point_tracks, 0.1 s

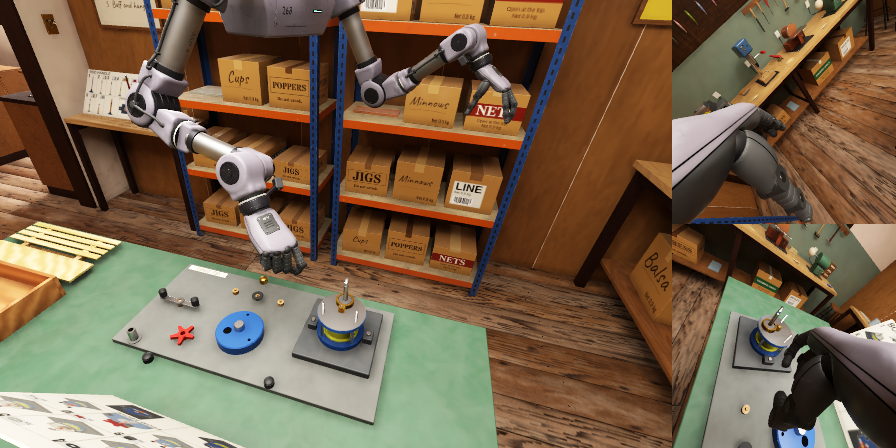R -115 97 716, -4 84 55, 69 42 -59, 20, tips 15 22 108, 23 71 110, 5 44 74, -11 40 66, -27 38 59. L 461 -331 1015, -4 84 54, -83 -33 45, 96, tips 15 12 123, 26 -105 124, 5 -106 125, -16 -106 122, -40 -102 103. Base. Camera 612, 4 -84 -55
0: (278.7, 221.4, 0.651)
1: (276.1, 263.8, 0.728)
2: (287.3, 273.1, 0.704)
3: (0.015, 0.022, 0.108)
4: (0.023, 0.071, 0.110)
5: (0.005, 0.044, 0.074)
6: (-0.011, 0.040, 0.066)
7: (-0.027, 0.038, 0.059)
10: (498.7, 71.3, 0.950)
11: (467.4, 110.8, 1.041)
12: (506.9, 117.7, 0.989)
13: (0.015, 0.012, 0.123)
14: (0.026, -0.105, 0.124)
15: (0.005, -0.106, 0.125)
16: (-0.016, -0.106, 0.122)
17: (-0.040, -0.102, 0.103)
base: (0.000, 0.000, 0.000)

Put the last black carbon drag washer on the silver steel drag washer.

0: (262.2, 228.0, 0.678)
1: (261.2, 268.1, 0.755)
2: (271.6, 277.3, 0.731)
3: (0.016, 0.022, 0.108)
6: (-0.012, 0.040, 0.065)
7: (-0.027, 0.037, 0.059)
10: (498.8, 71.2, 0.950)
11: (467.5, 110.7, 1.041)
12: (507.0, 117.6, 0.989)
